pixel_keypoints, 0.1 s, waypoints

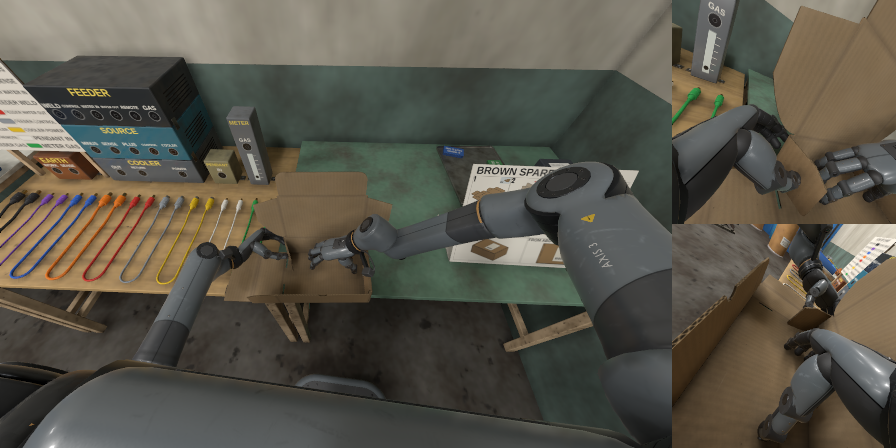R -6 132 741, 1 60 80, -98 -16 13, 96, tips 16 -16 119, 30 112 120, 6 114 117, -19 114 117. L -156 68 743, 91 25 34, 1 80 -60, 46, tips 16 -14 124, 26 -77 125, 6 -77 124, -15 -78 121. Base. Camera 1461, 0 -61 -79

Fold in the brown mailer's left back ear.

R496536518515571514482563515t501508503i500494502m500501501r500499500 L412517504451542508453519500t501495500i500505500m500504500r500505500 B500500500
